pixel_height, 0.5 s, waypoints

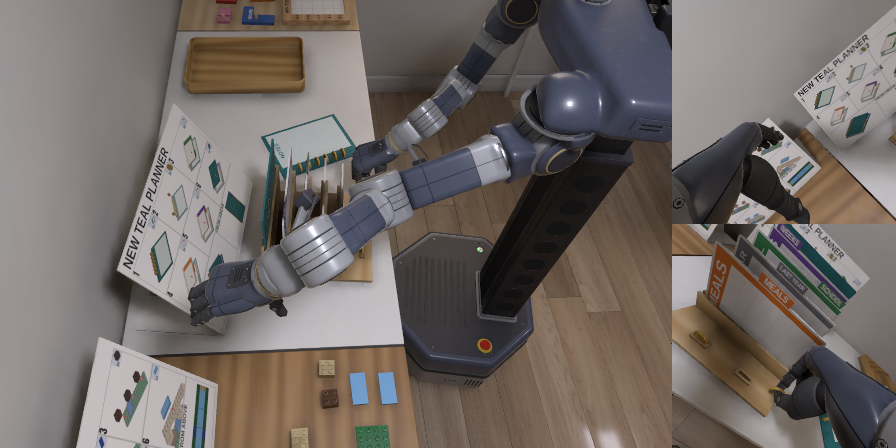R 114 1006 814, -4 100 -1, -99 -4 -11, 0, tips 15 39 124, 17 53 126, 6 44 66, -10 41 58, -21 40 53. L -110 728 351, 0 100 0, 99 0 -12, 96, tips 15 12 123, 21 -106 124, 4 -106 125, -13 -107 122, -28 -104 102. Base. Camera 1075, 4 82 57, 100 -4 0

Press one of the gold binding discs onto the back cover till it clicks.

R355150074500473502500t501510497i502490496m500501497r499502497l500501499 L242305347500500500500 B500500500
